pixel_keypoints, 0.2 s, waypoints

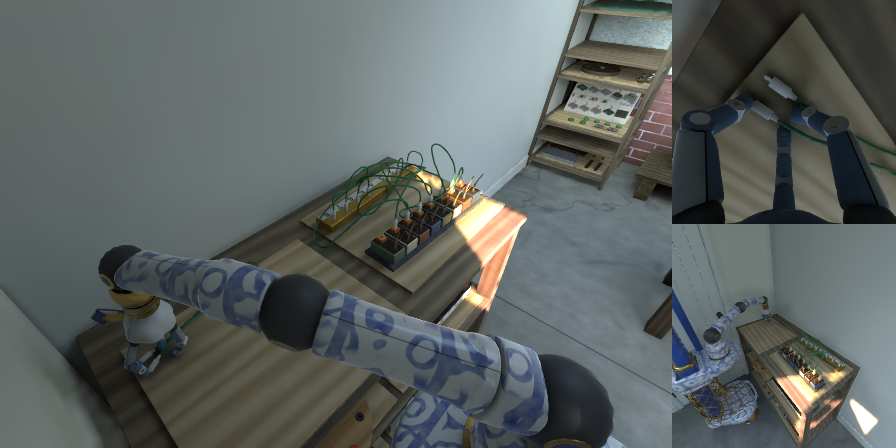R -359 266 752, -5 78 63, 49 -53 69, 38, tips 0 -48 149, 14 8 147, -14 8 147. Base. Camera 1537, -3 -78 -63

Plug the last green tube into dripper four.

R312638500319704505338675498t500503498i500500500m500500500 B500500500
